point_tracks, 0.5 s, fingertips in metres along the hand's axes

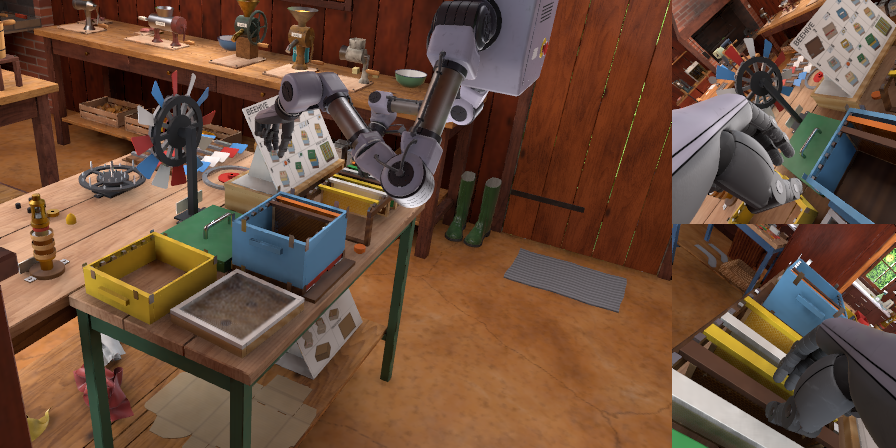R 106 -172 2123, -13 92 36, -45 27 -85, 21, tips 15 29 124, 22 65 125, 5 65 125, -11 40 66, -27 37 60. L -146 -186 1552, -13 84 52, 53 50 -68, 23, tips 15 -28 124, 22 -66 125, 5 -66 125, -11 -40 66, -27 -38 59. Base. Camera 962, 8 -89 -46
0: (371.6, 137.9, 2.079)
1: (368.7, 171.1, 2.140)
2: (363.7, 173.5, 2.106)
3 thumb: (0.015, 0.029, 0.124)
4 index: (0.022, 0.065, 0.125)
5 middle: (0.005, 0.065, 0.125)
6 ring: (-0.011, 0.040, 0.066)
7 little: (-0.027, 0.037, 0.060)
10: (280.1, 102.3, 1.489)
11: (280.3, 151.6, 1.538)
12: (272.1, 144.3, 1.567)
13 thumb: (0.015, -0.028, 0.124)
14 index: (0.022, -0.066, 0.125)
15 middle: (0.005, -0.066, 0.125)
16 ring: (-0.011, -0.040, 0.066)
17 little: (-0.027, -0.038, 0.059)
base: (0.000, 0.000, 0.000)

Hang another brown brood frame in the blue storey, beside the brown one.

0: (371.1, 143.7, 2.089)
1: (368.0, 176.6, 2.149)
2: (363.4, 179.0, 2.116)
3 thumb: (0.015, 0.029, 0.125)
4 index: (0.022, 0.061, 0.125)
5 middle: (0.005, 0.064, 0.125)
6 ring: (-0.012, 0.040, 0.066)
10: (280.1, 102.2, 1.489)
11: (280.3, 151.6, 1.538)
12: (272.1, 144.2, 1.567)
13 thumb: (0.014, -0.028, 0.124)
16 ring: (-0.012, -0.041, 0.065)
